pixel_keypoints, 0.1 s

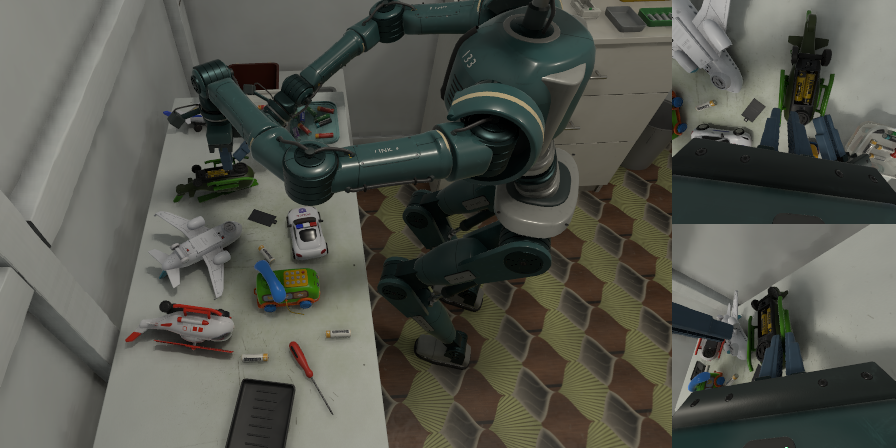R -235 -167 1133, -68 73 6, -29 -34 89, 6. L -243 -140 1045, -4 65 76, -11 -76 64, 12. Base. Camera 1614, 0 -62 -79

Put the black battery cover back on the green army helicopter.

R436341500404398503402395497 L401360480413409493404439474 B500500500
